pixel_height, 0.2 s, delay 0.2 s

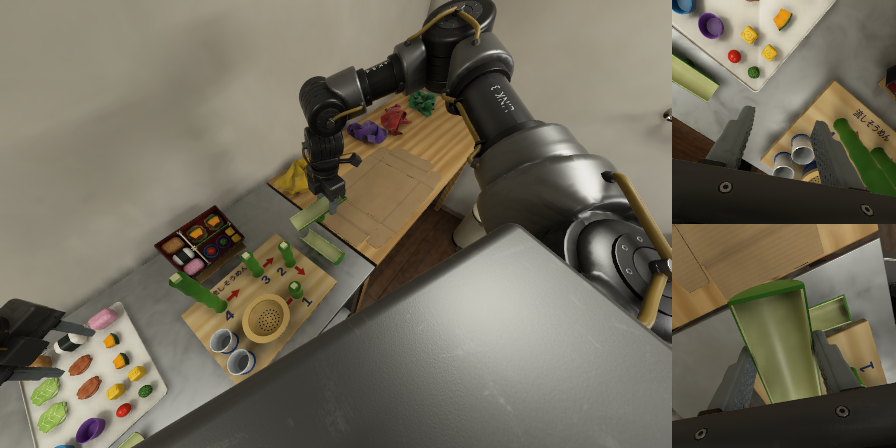R -27 504 422, 0 100 0, 60 0 -80, 51. L -474 456 42, 0 100 0, 24 0 97, 54. Base. Camera 710, 0 82 57, 100 0 0

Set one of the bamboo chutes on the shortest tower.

R319208206500496500489 L068350255 B500500500
